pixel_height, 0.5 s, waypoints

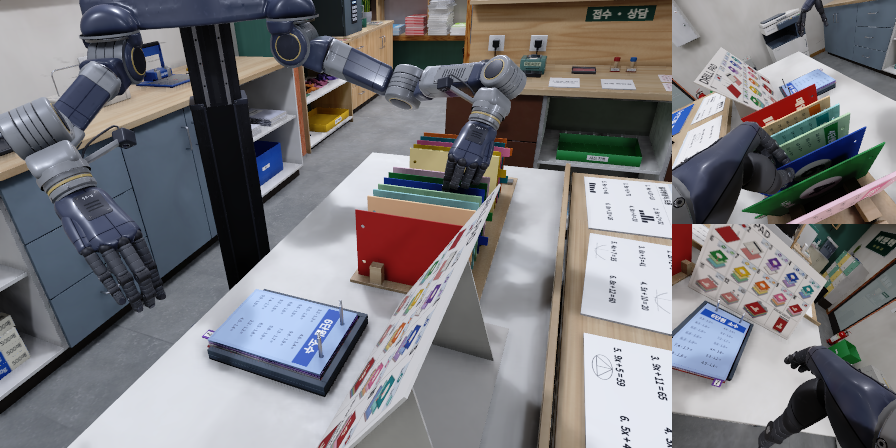R -313 374 547, 0 100 0, 77 0 -64, 96, tips 15 -12 123, 21 106 124, 4 106 125, -13 107 122, -28 104 102. L 201 412 870, -25 96 12, 42 0 91, 0, tips 15 -38 125, 16 -55 126, 6 -44 74, -10 -40 66, -21 -39 59. Base. Camera 562, -3 48 87, 100 6 0

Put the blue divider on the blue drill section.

R132278188t500500500 L448166196t502478491i504522490m500500498r500500497l501500497 B500500500
